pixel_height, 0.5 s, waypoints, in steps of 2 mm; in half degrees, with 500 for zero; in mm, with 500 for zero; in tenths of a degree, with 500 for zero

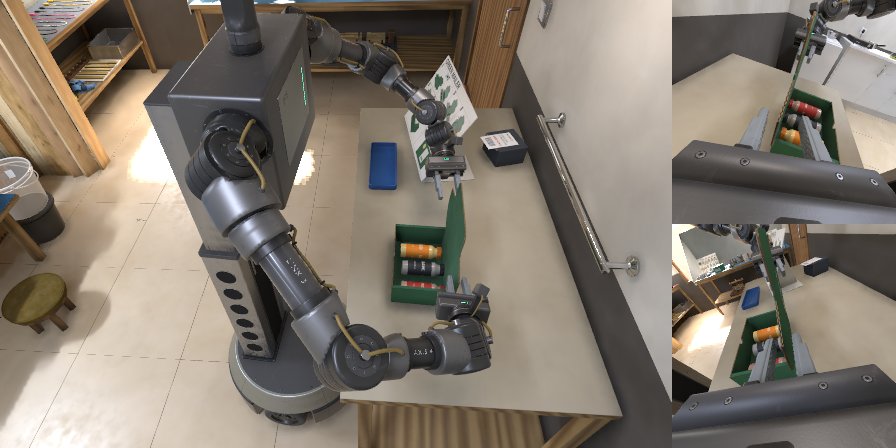R 253 870 593, 12 31 94, 99 6 -14, 24. L 290 866 896, 2 31 -95, -100 -5 -4, 43. Base. Camera 1821, -3 74 68, 100 5 0

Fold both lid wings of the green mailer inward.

R455280475500500500477 L448195478500500500457 B500500500
